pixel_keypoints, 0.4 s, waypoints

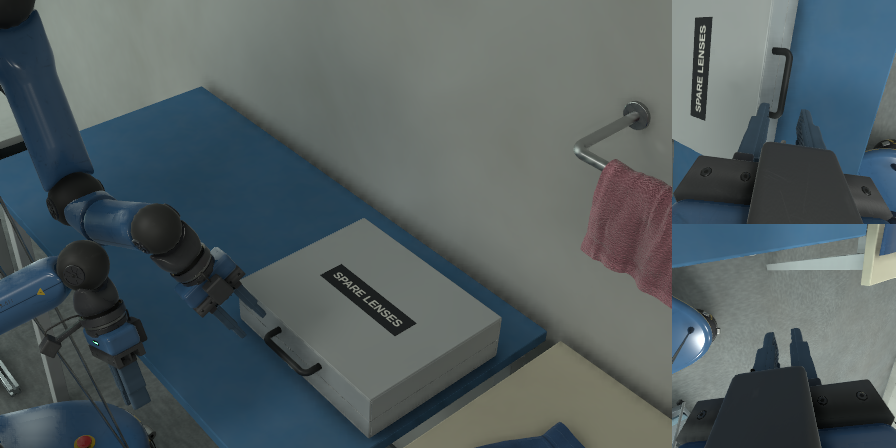R -306 264 1448, 28 91 31, 60 9 -80, 18. L -143 153 1521, 56 65 51, -69 71 -16, 35. Base. Camera 1198, 0 -79 -61

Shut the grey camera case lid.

R273653500287744517315766482 L352550494374660492424583498 B500500500
